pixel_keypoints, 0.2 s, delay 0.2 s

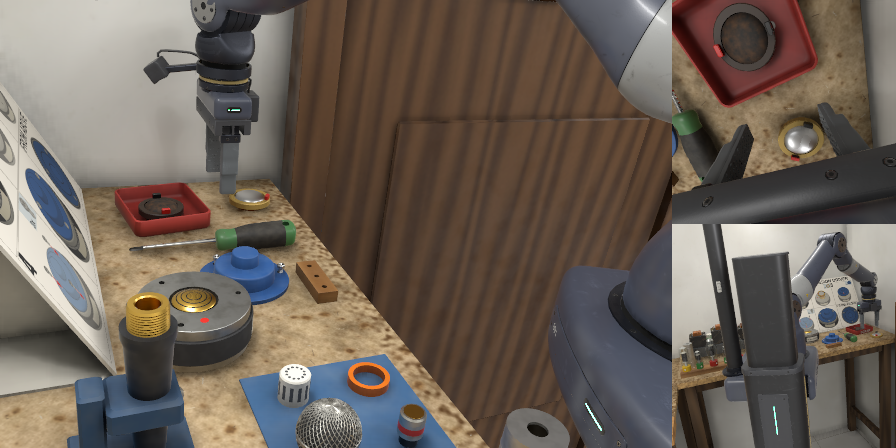R -159 -69 906, -11 90 43, -38 -43 82, 69. Camera 392, 11 -90 -42

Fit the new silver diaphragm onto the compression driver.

R418305533434446540394414522
